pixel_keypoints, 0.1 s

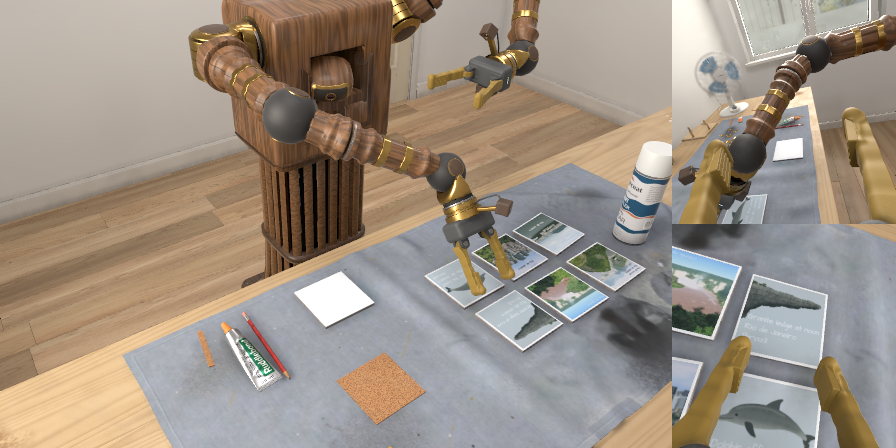R 281 99 1023, 39 92 -3, -82 33 -47, 60. L 231 -258 1094, -76 44 -49, -65 -46 60, 100. Camera 731, 0 -81 -58

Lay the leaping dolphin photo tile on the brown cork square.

R626508512667586512637611512 L656271500594285500642315500
